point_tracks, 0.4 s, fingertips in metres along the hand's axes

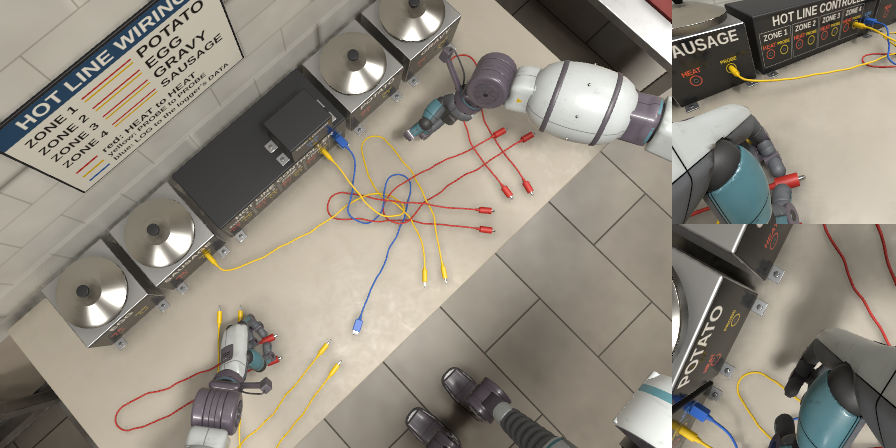R 165 -199 1224, -74 57 37, 30 -22 93, 12, tips 24 35 133, 26 81 135, 9 54 93. L -164 272 1234, 44 11 89, 43 85 -31, 1, tips 25 -42 132, 27 -72 134, 9 -54 90. Base. Camera 1260, -2 -17 -98
0: (447.9, 103.9, 1.179)
1: (404.7, 137.9, 1.209)
2: (407.0, 136.9, 1.239)
3 thumb: (0.024, 0.035, 0.133)
4 index: (0.026, 0.081, 0.135)
5 middle: (0.009, 0.054, 0.093)
10: (234.3, 344.2, 1.127)
11: (267.1, 343.2, 1.230)
12: (263.6, 335.0, 1.237)
13 thumb: (0.025, -0.042, 0.132)
14 index: (0.027, -0.072, 0.134)
15 middle: (0.009, -0.054, 0.090)
base: (0.000, 0.000, 0.000)

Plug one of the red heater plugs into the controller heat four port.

0: (447.9, 103.8, 1.179)
1: (404.6, 137.8, 1.209)
2: (407.0, 136.8, 1.238)
5 middle: (0.009, 0.054, 0.092)
10: (234.5, 343.8, 1.132)
11: (265.3, 338.2, 1.240)
12: (260.9, 328.5, 1.245)
13 thumb: (0.025, -0.041, 0.133)
14 index: (0.026, -0.078, 0.136)
15 middle: (0.009, -0.054, 0.093)
